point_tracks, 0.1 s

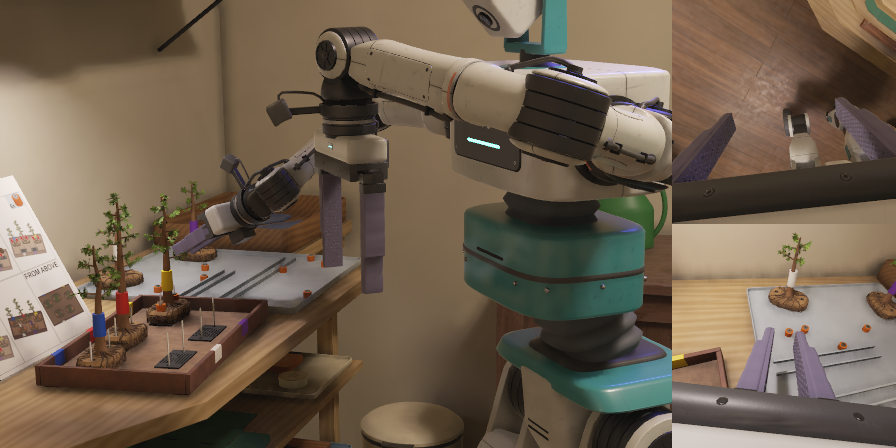R -274 43 2060, -68 40 62, 61 -17 78, 25. L 19 55 1357, 2 98 20, -33 -18 93, 128. Base. Camera 559, -2 -98 -20
0: (226.4, 220.8, 1.986)
1: (177.3, 249.0, 2.043)
2: (194.8, 244.3, 2.078)
10: (348.8, 170.3, 1.333)
11: (330.5, 255.3, 1.426)
12: (372.5, 282.5, 1.289)
base: (0.000, 0.000, 0.000)

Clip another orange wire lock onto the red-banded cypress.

0: (209.9, 218.4, 2.020)
1: (162.6, 246.0, 2.079)
2: (180.4, 241.6, 2.113)
10: (348.7, 170.2, 1.333)
11: (330.4, 255.3, 1.426)
12: (372.4, 282.4, 1.289)
